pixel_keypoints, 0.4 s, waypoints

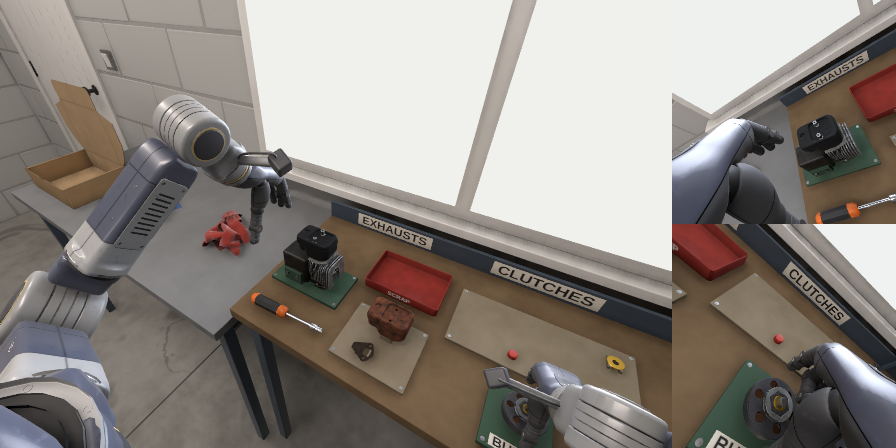R 321 308 520, 1 79 61, 50 -53 68, 71, tips 15 -12 123, 15 105 124, 7 44 74, -10 41 65, -22 40 58. L -121 -10 586, 0 79 61, -34 57 -75, 96, tips 15 12 123, 21 -106 124, 4 -106 125, -13 -107 122, -28 -104 102. Base. Camera 1474, 0 -79 -61

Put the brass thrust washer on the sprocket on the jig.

R722717494689810498694738492t500503501i500494501m500500499r500499501l501499501 L426403500419518500449466500
